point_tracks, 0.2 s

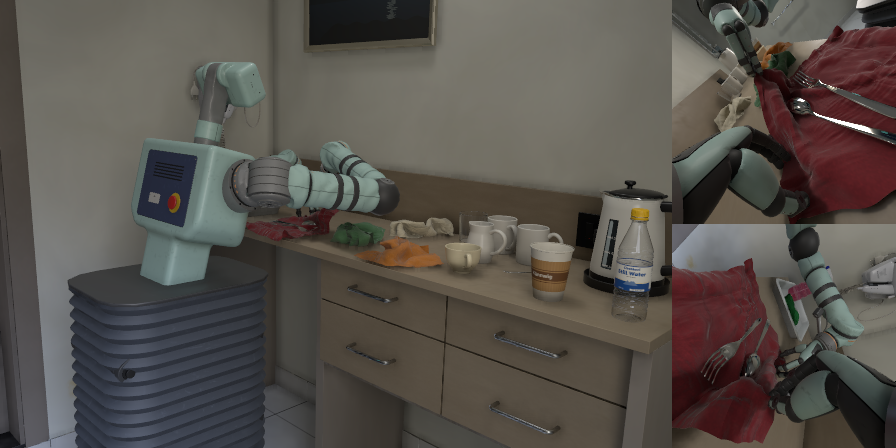R -31 -65 1988, 23 86 46, -63 -23 74, 0, tips 14 35 104, 18 42 105, 4 36 104. L -102 -21 2151, -2 98 20, -75 -14 64, 40, tips 13 -13 104, 18 -66 105, 3 -65 105. Base. Camera 1259, 2 -98 -20
0: (315.7, 167.5, 1.933)
1: (327.2, 202.7, 1.981)
2: (323.2, 201.4, 1.995)
3: (0.014, 0.035, 0.104)
4: (0.018, 0.042, 0.105)
5: (0.004, 0.036, 0.104)
10: (305.0, 181.3, 2.127)
11: (298.4, 215.5, 2.170)
12: (311.2, 217.9, 2.131)
13: (0.013, -0.013, 0.104)
14: (0.018, -0.066, 0.105)
15: (0.003, -0.065, 0.105)
base: (0.000, 0.000, 0.000)

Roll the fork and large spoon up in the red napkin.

0: (315.8, 167.6, 1.933)
1: (327.3, 202.8, 1.981)
2: (323.3, 201.5, 1.996)
3: (0.016, 0.059, 0.091)
4: (0.016, 0.023, 0.096)
5: (0.004, 0.029, 0.100)
10: (305.1, 182.4, 2.128)
11: (298.3, 216.5, 2.171)
12: (311.2, 219.0, 2.132)
14: (0.018, -0.066, 0.106)
